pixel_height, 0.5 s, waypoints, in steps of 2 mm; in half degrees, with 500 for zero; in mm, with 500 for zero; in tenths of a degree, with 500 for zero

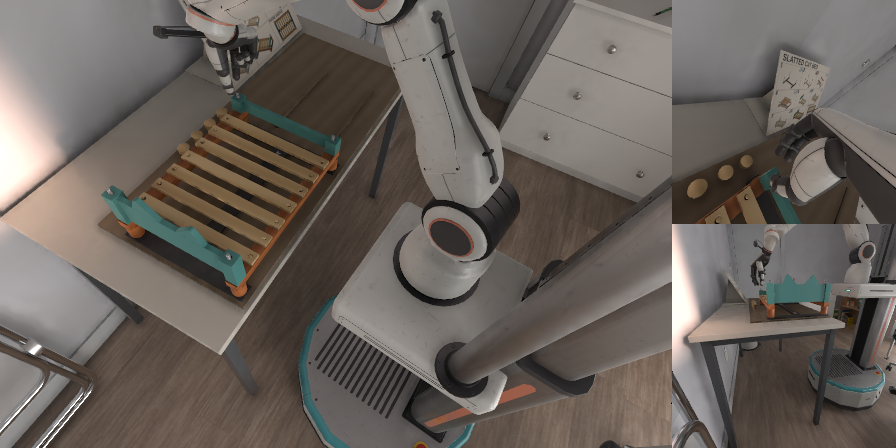R -220 666 848, 1 100 1, -6 -1 100, 33, tips 21 39 177, 34 94 178, 9 94 178, -14 57 94, -30 56 84. Base. Camera 1617, 7 84 54, 100 -8 0

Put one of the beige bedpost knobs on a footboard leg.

R217092443498479502500t500500500i500500500m500500500r500500500l501500500 B500500500
